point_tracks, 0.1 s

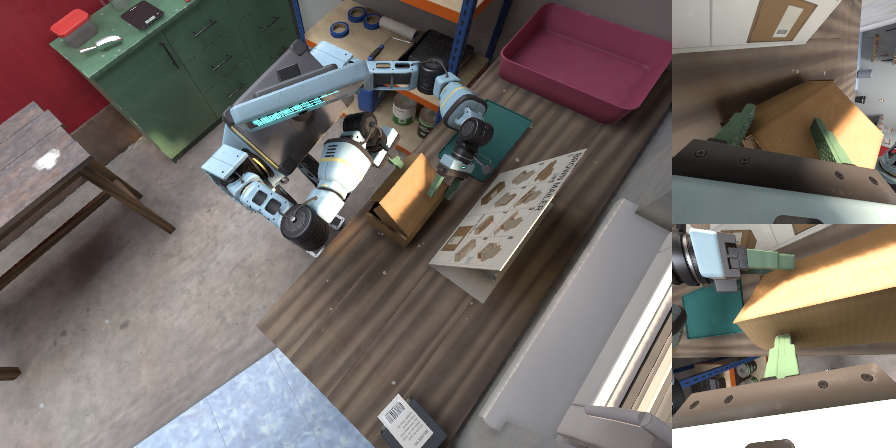R 194 -187 1009, 62 35 70, -51 86 2, 0. L 329 -94 1031, -36 82 44, -80 -3 -60, 78. Base. Camera 1841, -12 -41 -91
0: (376.8, 142.6, 0.926)
1: (399.2, 160.0, 1.009)
2: (395.9, 165.6, 1.009)
10: (459.0, 158.8, 0.979)
11: (429.3, 191.8, 1.002)
12: (448.0, 194.5, 1.061)
base: (0.000, 0.000, 0.000)

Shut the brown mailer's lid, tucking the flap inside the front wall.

0: (378.9, 147.6, 0.939)
1: (400.8, 164.4, 1.022)
2: (397.5, 170.0, 1.023)
10: (457.6, 158.6, 0.982)
11: (427.0, 190.8, 1.008)
12: (447.4, 194.6, 1.062)
